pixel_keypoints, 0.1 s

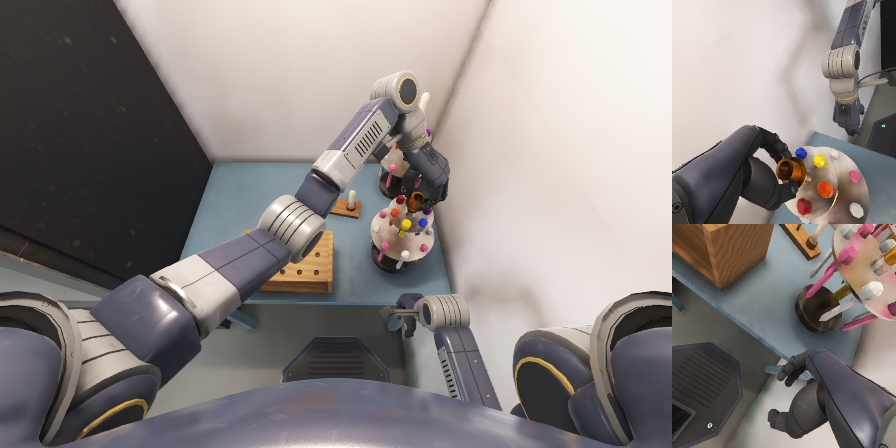R 190 276 676, -1 83 56, 0 -56 83, 41, tips 15 19 124, 24 75 126, 7 74 125, -10 40 66, -22 39 60. L 193 -62 582, 0 52 86, -84 -46 28, 29, tips 15 -25 124, 24 -69 125, 7 -69 126, -10 -43 56, -22 -42 51. Base. Head 0 59. Camera 785, 0 -52 -86

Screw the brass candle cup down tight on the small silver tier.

R576605500570665495565632505t500499500m500500500r500500499l501500499 L597405498567458491592462506t501503500i500496500m500496500r500500500l500500500
